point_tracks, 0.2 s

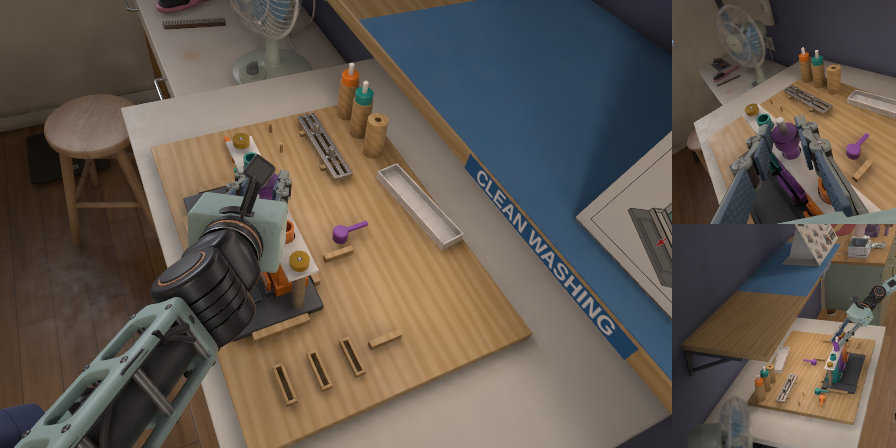R -95 -57 668, 5 -43 90, 99 13 0, 32. Base. Camera 671, 8 -62 -78
0: (245.4, 218.4, 0.560)
1: (245.7, 179.0, 0.668)
2: (283.7, 183.8, 0.668)
base: (0.000, 0.000, 0.000)

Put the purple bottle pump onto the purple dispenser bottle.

0: (245.8, 221.2, 0.564)
1: (248.8, 181.9, 0.672)
2: (280.9, 186.0, 0.672)
